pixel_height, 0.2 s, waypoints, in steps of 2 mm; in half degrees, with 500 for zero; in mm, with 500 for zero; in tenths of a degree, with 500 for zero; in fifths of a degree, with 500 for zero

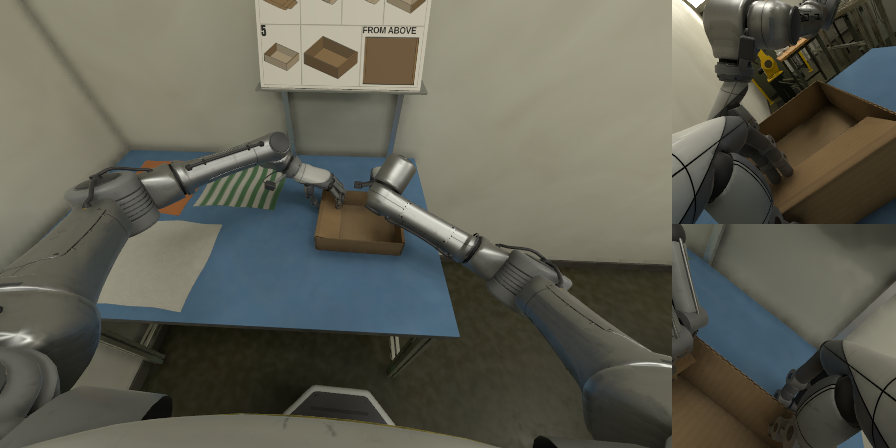R 128 569 594, 1 100 9, 2 -9 100, 0, tips 17 43 133, 26 56 134, 6 55 135, -11 55 130. L -26 557 544, 25 97 -1, -97 25 7, 48, tips 13 -18 135, 25 -81 136, 6 -83 136, -11 -81 131. Base. Head 5 50. Camera 1415, 0 77 64, 100 0 0

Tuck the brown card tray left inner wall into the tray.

R374196422500500500500t492532485i497488494m500487493r500496498 L327205426501500510482t500492498i500504499m500501498r500504500 B500500500
